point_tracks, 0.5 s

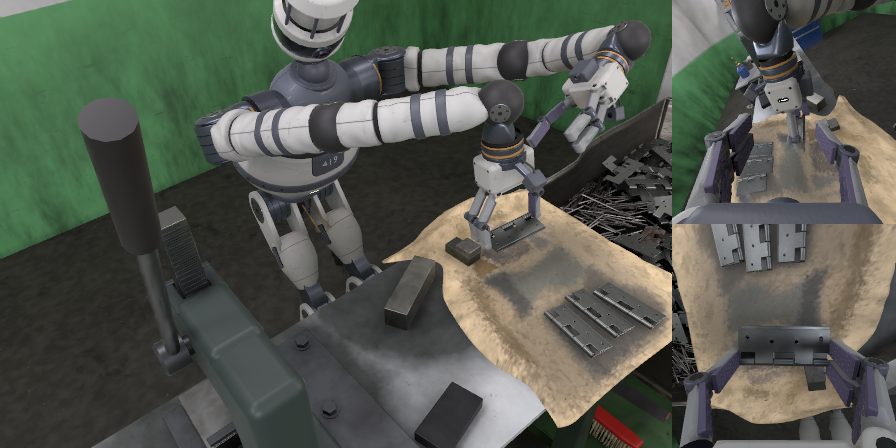R 298 3 913, 24 78 57, -89 42 -20, 100. L 364 -144 876, -63 76 -18, -42 -13 90, 77. Camera 1487, -10 -79 -61
0: (502.9, 165.8, 0.844)
1: (535.0, 210.3, 0.925)
2: (478.3, 239.3, 0.901)
10: (593.2, 85.3, 0.898)
11: (532.3, 137.0, 0.920)
12: (578.6, 136.0, 0.833)

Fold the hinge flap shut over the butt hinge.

0: (508.1, 183.9, 0.880)
1: (528.5, 226.3, 0.970)
2: (493.7, 258.6, 0.915)
10: (593.3, 85.7, 0.898)
11: (523.1, 137.5, 0.939)
12: (590.3, 136.2, 0.813)
